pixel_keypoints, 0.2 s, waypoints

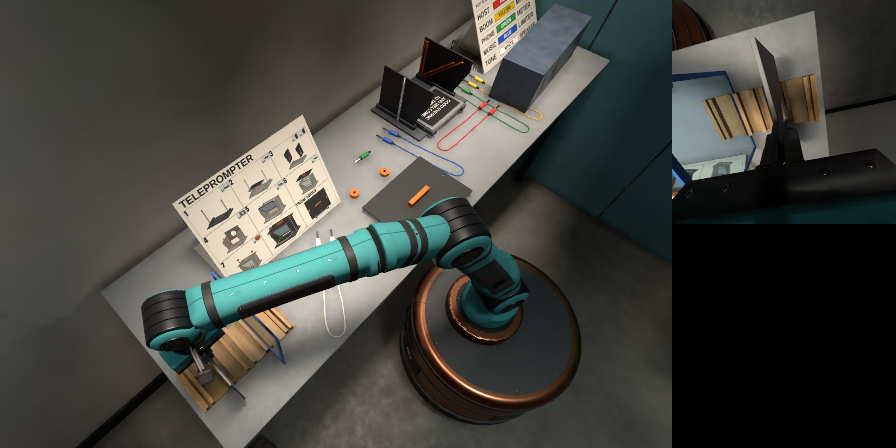R -277 281 882, 0 54 84, -69 61 -39, 4. Base. Camera 1058, 0 -54 -84

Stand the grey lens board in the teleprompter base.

R349654474371678476364686479 B500501500
